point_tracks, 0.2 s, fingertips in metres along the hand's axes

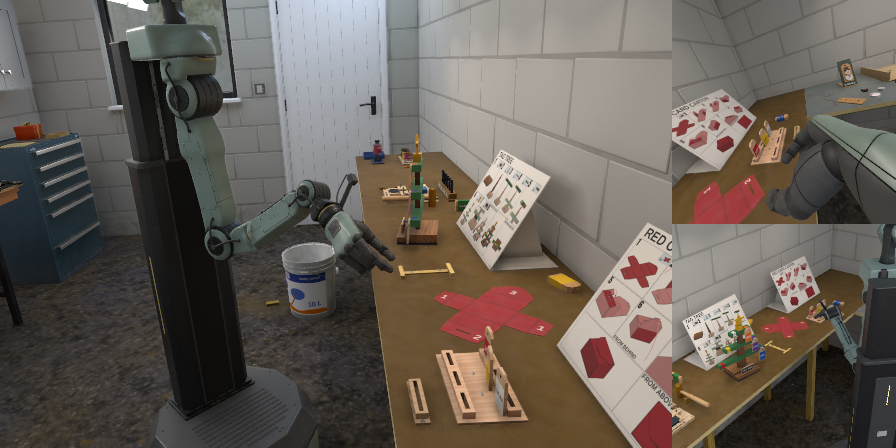R 118 85 1128, 81 58 5, -17 32 -93, 28, tips 19 23 149, 19 88 150, 8 53 90, -13 48 80. Base. Camera 601, -6 -95 -32
0: (344.0, 229.6, 1.123)
1: (387.2, 255.8, 1.151)
2: (385.6, 264.0, 1.106)
3 thumb: (0.019, 0.023, 0.149)
4 index: (0.019, 0.088, 0.150)
5 middle: (0.008, 0.053, 0.090)
6 ring: (-0.013, 0.048, 0.080)
base: (0.000, 0.000, 0.000)

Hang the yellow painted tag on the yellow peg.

0: (350.5, 240.6, 1.074)
1: (395.1, 268.0, 1.102)
2: (393.8, 277.0, 1.057)
